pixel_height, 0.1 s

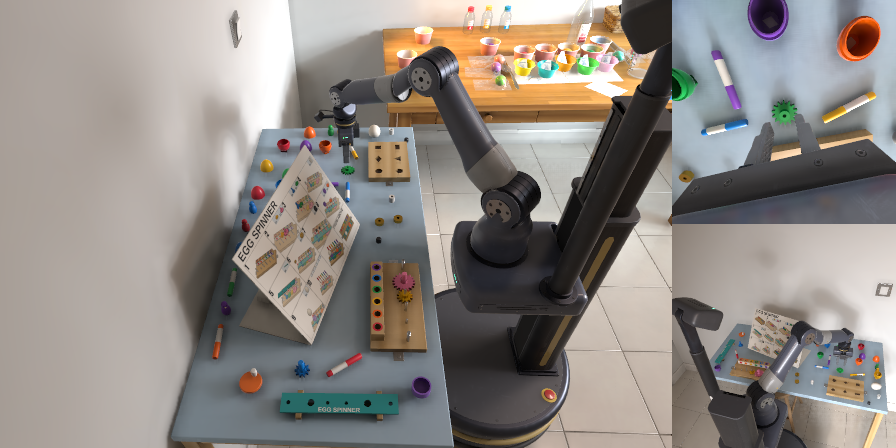R -7 892 1234, 0 100 -1, -1 1 100, 33. Base. Camera 957, -3 70 71, 100 5 0

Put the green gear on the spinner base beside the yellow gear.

R345155062 B500500500
